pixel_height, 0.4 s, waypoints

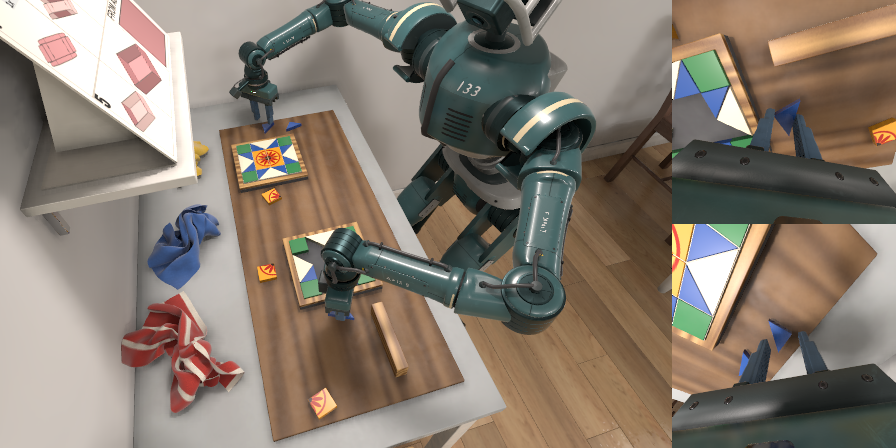R -238 791 1101, 1 100 0, -89 1 46, 40. L 7 784 419, 0 100 0, -19 0 -98, 27. Base. Camera 842, -1 77 64, 100 1 0

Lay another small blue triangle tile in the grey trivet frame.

R263117051 L332290061500432500490 B500500500
